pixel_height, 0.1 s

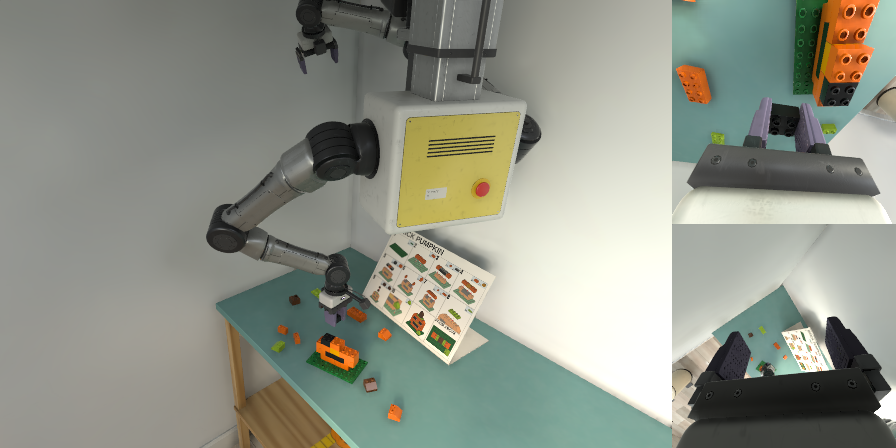R -51 141 1421, 12 85 52, 91 -30 28, 94. L 15 840 1052, 0 100 0, -68 0 -73, 31. Base. Camera 947, 1 44 90, 100 -2 0

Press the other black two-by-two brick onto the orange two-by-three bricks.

R318061806 L343325123499485500470 B500500500
